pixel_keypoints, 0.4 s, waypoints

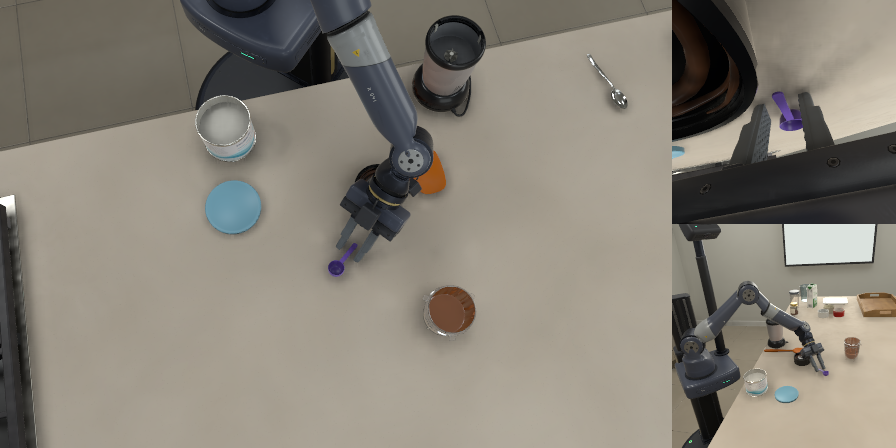R 28 45 1055, -43 74 52, 80 58 -17, 30. Camera 1943, 0 -27 -96

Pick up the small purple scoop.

R545462500509530497518540502
